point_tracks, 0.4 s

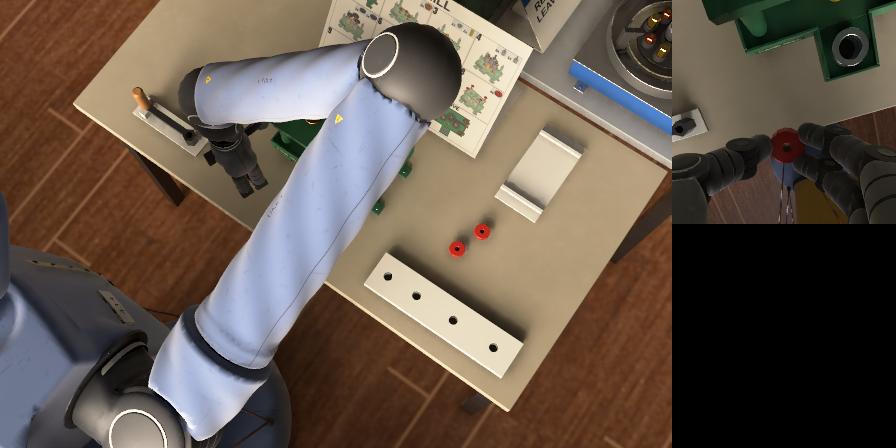R -184 -102 1678, 4 27 96, 55 80 -25, 20, tips 0 -22 175, 15 22 177, -15 20 177. Base. Camera 2509, -5 -27 -96
0: (230.6, 148.4, 1.563)
1: (234.8, 162.5, 1.683)
2: (245.7, 178.6, 1.673)
3: (0.000, -0.022, 0.175)
4: (0.015, 0.022, 0.177)
5: (-0.015, 0.020, 0.177)
base: (0.000, 0.000, 0.000)

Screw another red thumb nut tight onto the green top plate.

0: (274.3, 146.1, 1.520)
1: (275.1, 167.1, 1.637)
2: (287.4, 171.8, 1.633)
3: (0.000, -0.005, 0.169)
4: (0.015, 0.008, 0.173)
5: (-0.015, 0.008, 0.173)
